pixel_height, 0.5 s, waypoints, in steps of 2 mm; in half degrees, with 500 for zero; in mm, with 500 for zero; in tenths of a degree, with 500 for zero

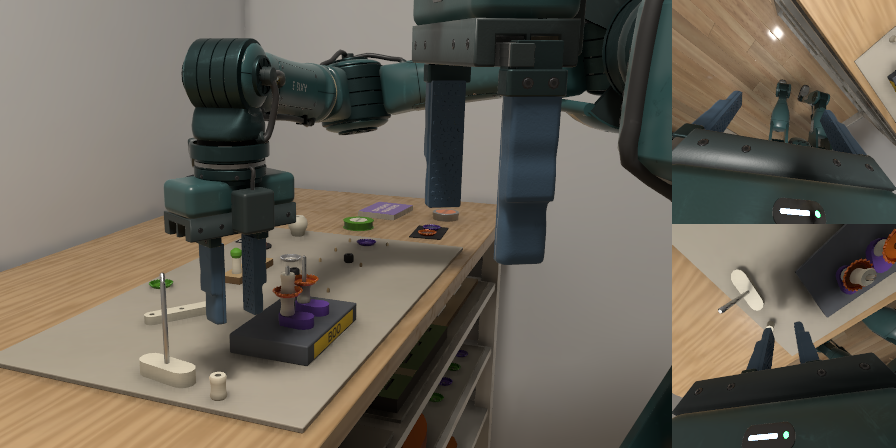R -93 230 631, 0 100 0, 76 0 65, 29. L 73 80 367, 0 100 0, -14 0 99, 110. Base. Camera 1165, 0 24 97, 100 0 0

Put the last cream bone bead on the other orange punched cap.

R215343454500494501500 L475207542
